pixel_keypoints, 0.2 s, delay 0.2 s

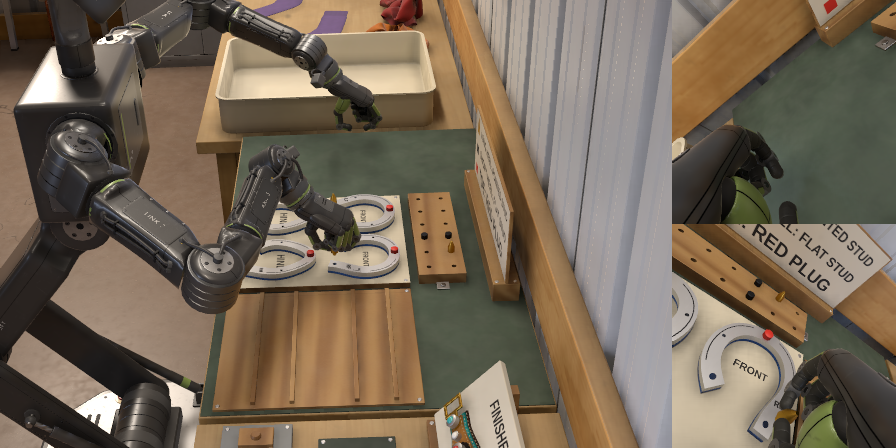R -1 55 1827, 5 84 53, 99 2 -14, 3, tips 18 34 107, 19 57 109, 6 45 63, -10 42 56, -22 41 51. L 51 -217 2245, 4 85 53, -100 4 1, 13, tips 17 -27 106, 17 -67 108, 6 -43 74, -10 -40 66, -21 -39 59. Base. Camera 1076, -4 -84 -54

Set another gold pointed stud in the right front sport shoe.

R495471504494551504502552505t501507496i501491494m500499501r500501500l500500500 L519291500516361500527361500t500500500i500500500m500500500r500500499l500500500 B500500500
